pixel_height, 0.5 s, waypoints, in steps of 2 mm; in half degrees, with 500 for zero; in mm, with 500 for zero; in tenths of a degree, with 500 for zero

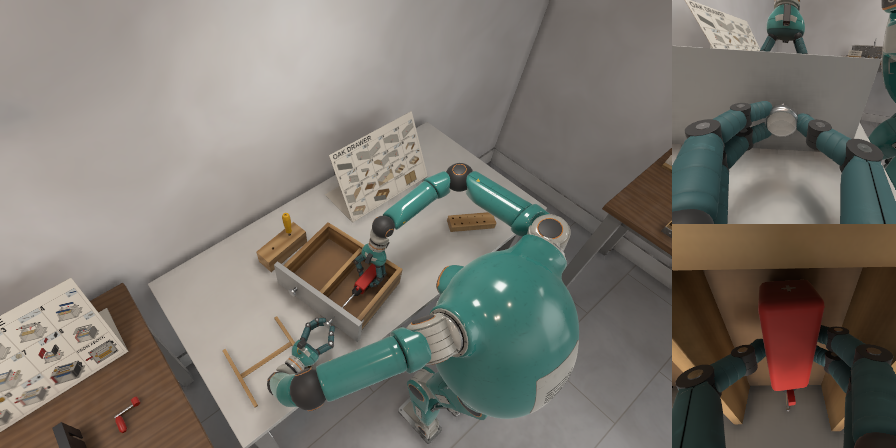R 88 1334 761, -20 95 -24, 80 1 -60, 34, tips 0 -22 142, 12 30 148, -12 30 148. L -51 1335 577, 61 2 79, 79 -1 -61, 20, tips 0 19 144, 12 -19 146, -12 -18 146. Base. Camera 1403, -1 80 60, 100 2 0

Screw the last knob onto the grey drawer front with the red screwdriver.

R366276035500500500485t500539476i500461485m500460484 L326325033500499500485t500468484i500530485m500529486 B500500500
